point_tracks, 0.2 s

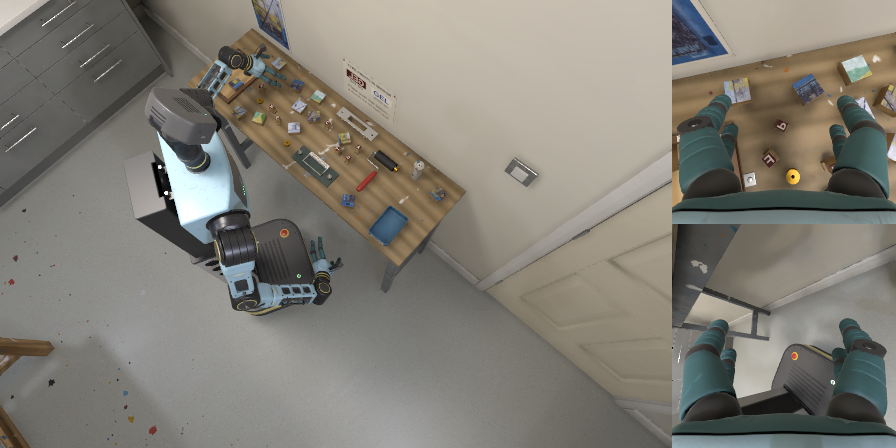R -40 114 1689, 8 -63 78, 59 66 47, 112, tips 19 -66 131, 19 66 131, -19 66 131, -19 -66 131. L -257 -623 1693, 57 -9 82, 55 78 -29, 110, tips 19 63 131, 19 -63 131, -19 -63 131, -19 63 131. Base. Camera 2324, -5 -32 -95
0: (322.2, 272.3, 1.596)
1: (315.2, 240.7, 1.657)
2: (334.7, 261.0, 1.720)
3: (0.019, -0.066, 0.131)
4: (0.019, 0.066, 0.131)
5: (-0.019, 0.066, 0.131)
6: (-0.019, -0.066, 0.131)
10: (249.9, 63.0, 1.594)
11: (279.7, 80.6, 1.674)
12: (263.7, 59.0, 1.712)
13: (0.019, 0.063, 0.131)
14: (0.019, -0.063, 0.131)
15: (-0.019, -0.063, 0.131)
16: (-0.019, 0.063, 0.131)
base: (0.000, 0.000, 0.000)

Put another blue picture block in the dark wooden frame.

0: (322.2, 272.3, 1.596)
1: (315.2, 240.7, 1.658)
2: (334.7, 261.0, 1.720)
10: (253.5, 64.3, 1.592)
11: (281.6, 86.5, 1.664)
12: (271.8, 61.8, 1.705)
16: (-0.019, 0.063, 0.130)
